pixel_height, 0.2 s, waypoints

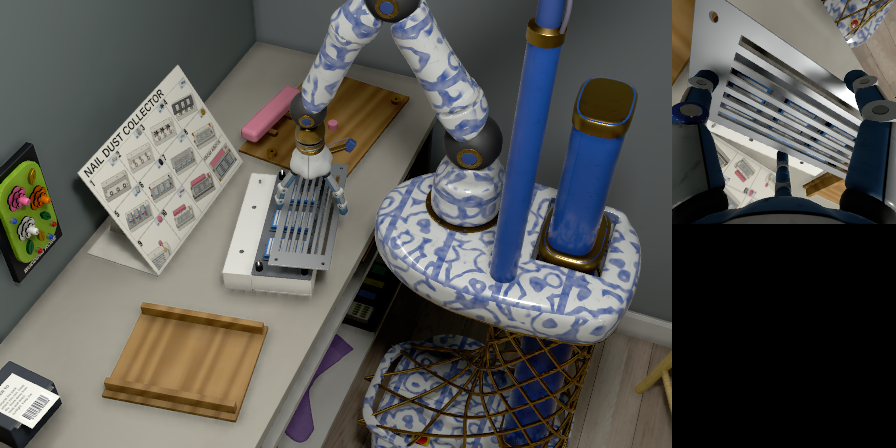R -65 1339 1429, 1 100 10, -13 10 -99, 142, tips 0 -83 146, 70 37 146, -68 37 147. Base. Camera 1462, -1 71 71, 100 1 0

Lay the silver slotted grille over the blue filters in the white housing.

R319191117500500499487t500500500i490498502m511498503 B500500500
